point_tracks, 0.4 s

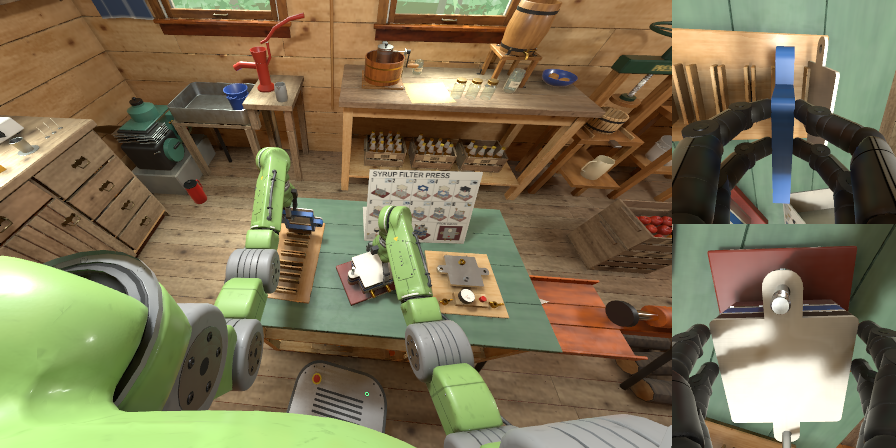R 161 140 818, 1 59 81, 34 76 -56, 121, tips 19 -69 148, 18 68 148, -18 68 148, -18 -69 148. L -176 -44 858, 0 51 86, 12 -85 51, 11, tips 19 12 146, 18 -15 146, -18 -14 146, -18 12 145. Base. Camera 837, 0 -59 -80
0: (386.0, 244.9, 0.721)
1: (371.7, 246.0, 0.858)
2: (389.6, 279.9, 0.779)
3: (0.019, -0.069, 0.148)
4: (0.018, 0.068, 0.148)
5: (-0.018, 0.068, 0.148)
6: (-0.018, -0.069, 0.148)
10: (281.5, 191.0, 0.755)
11: (288.8, 207.9, 0.866)
12: (286.9, 214.7, 0.850)
13: (0.019, 0.012, 0.146)
14: (0.018, -0.015, 0.146)
15: (-0.018, -0.014, 0.146)
16: (-0.018, 0.012, 0.145)
base: (0.000, 0.000, 0.000)

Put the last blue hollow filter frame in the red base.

0: (385.6, 237.5, 0.705)
1: (371.2, 239.2, 0.842)
2: (389.2, 274.6, 0.761)
3: (0.019, -0.074, 0.148)
4: (0.018, 0.073, 0.147)
5: (-0.018, 0.073, 0.147)
6: (-0.018, -0.073, 0.147)
10: (296.5, 213.0, 0.688)
11: (303.0, 214.7, 0.808)
12: (302.5, 220.3, 0.806)
13: (0.019, -0.023, 0.123)
14: (0.018, 0.034, 0.109)
15: (-0.018, 0.032, 0.110)
16: (-0.018, -0.032, 0.111)
